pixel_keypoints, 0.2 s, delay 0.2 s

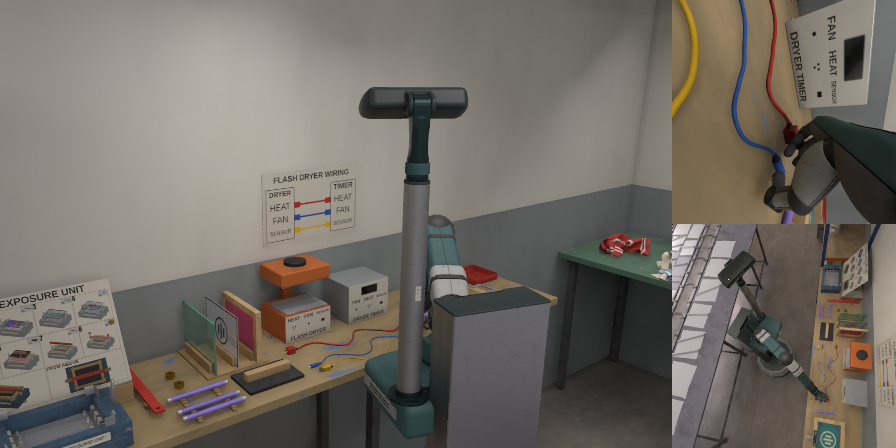R 309 369 2228, 47 69 56, -60 -21 77, 15, tips 18 26 106, 17 68 107, 6 44 75. Base. Camera 936, 1 -97 -26

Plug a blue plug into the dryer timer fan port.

R570623503586654505581651501t500505500i500493501m500500499
